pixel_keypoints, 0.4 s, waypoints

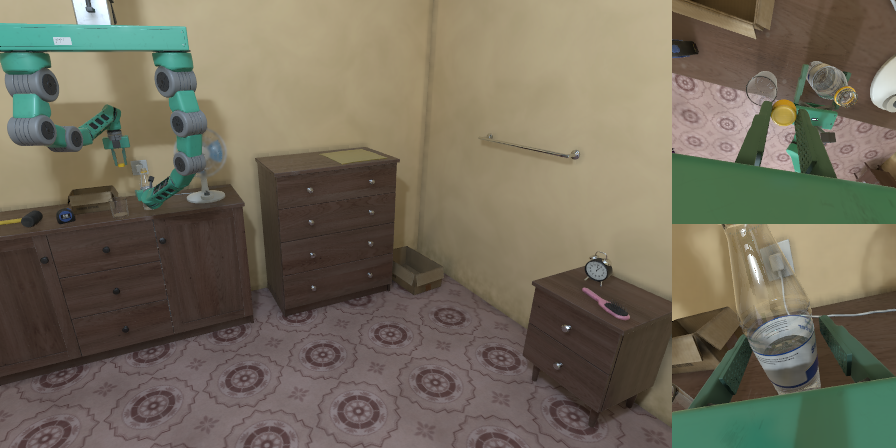R -993 -175 2136, -50 -23 83, 86 -19 47, 89. L -1060 -290 2009, 2 93 37, 90 -17 39, 30. Base. Camera 1499, -1 -93 -37

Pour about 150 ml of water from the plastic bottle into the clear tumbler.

R314455505303450508318448501 L281375500290410498283412501
